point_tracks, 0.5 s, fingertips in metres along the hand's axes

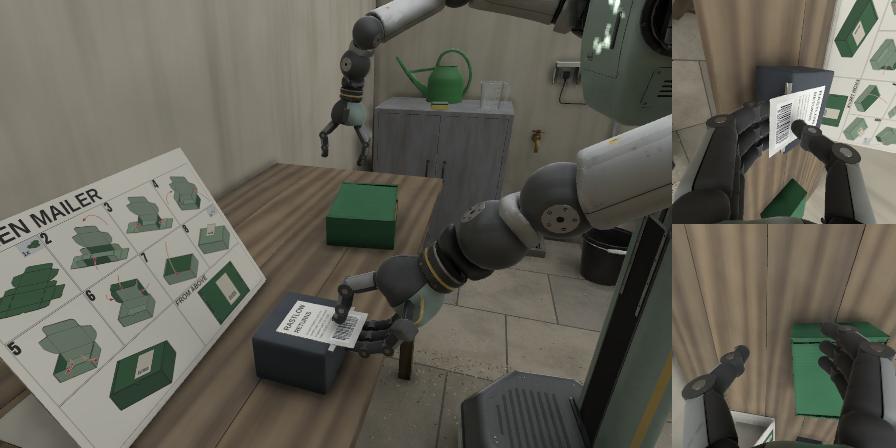R 20 -190 1137, -12 89 44, 98 18 -10, 82, tips 0 -50 145, 23 49 147, 0 49 147, -23 49 147. L 21 140 580, -66 55 51, -68 -73 -9, 16, tips 0 18 145, 23 -16 146, 0 -16 146, -23 -14 147. Base. Camera 460, -1 -90 -43
0: (348.2, 109.4, 1.084)
1: (324.2, 150.5, 1.143)
2: (360.5, 156.8, 1.132)
3 thumb: (0.000, -0.050, 0.145)
4 index: (0.023, 0.049, 0.147)
5 middle: (0.000, 0.049, 0.147)
6 ring: (-0.023, 0.049, 0.147)
10: (415.4, 282.5, 0.519)
11: (341.5, 314.0, 0.579)
12: (359.1, 332.4, 0.582)
13 thumb: (0.000, 0.018, 0.145)
14 index: (0.023, -0.016, 0.146)
15 middle: (0.000, -0.016, 0.146)
16 ring: (-0.023, -0.014, 0.147)
base: (0.000, 0.000, 0.000)

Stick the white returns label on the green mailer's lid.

0: (348.2, 109.4, 1.085)
1: (324.0, 150.4, 1.143)
2: (360.6, 156.7, 1.132)
3 thumb: (0.000, -0.051, 0.145)
10: (417.4, 283.1, 0.518)
11: (347.2, 318.6, 0.579)
12: (357.2, 329.1, 0.581)
13 thumb: (0.000, 0.011, 0.145)
14 index: (0.023, -0.007, 0.147)
15 middle: (0.000, -0.007, 0.147)
16 ring: (-0.023, -0.005, 0.146)
